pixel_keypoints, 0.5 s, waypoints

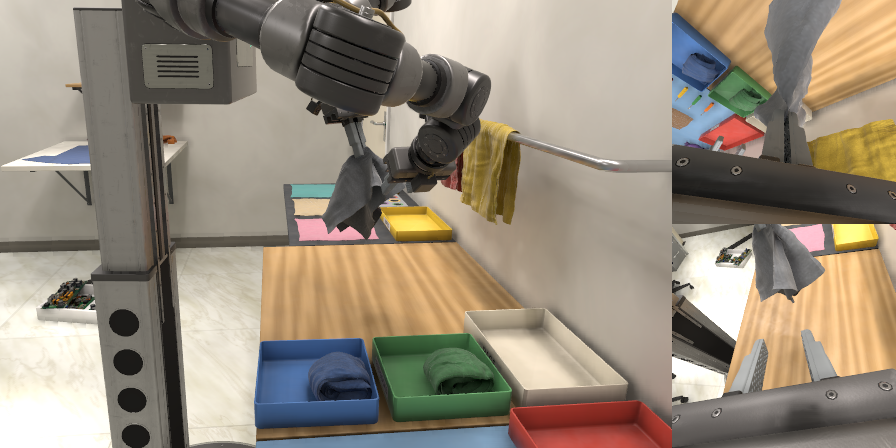R 117 -69 1045, -27 34 90, 95 -8 31, 40. L 53 -157 1215, 29 96 -4, 72 -19 67, 3. Base. Camera 537, 1 -96 -28

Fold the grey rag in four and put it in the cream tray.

R579380519540430516572429515 L507312500526390498521391502 B500500500
